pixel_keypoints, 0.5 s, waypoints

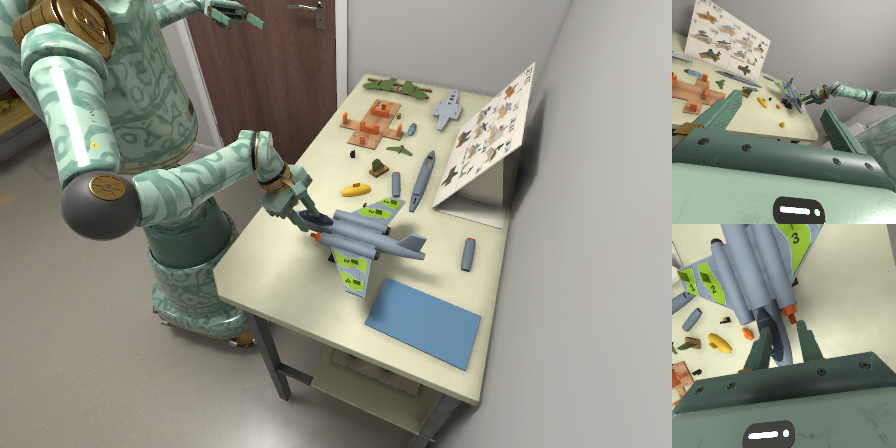R -63 -11 843, 43 61 66, -50 77 -39, 35. L -264 -582 1067, 71 59 -38, -63 30 -71, 110. Base. Camera 1540, -2 -66 -75

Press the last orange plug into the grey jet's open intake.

R464396522495454499470471519 L384177500 B500500500
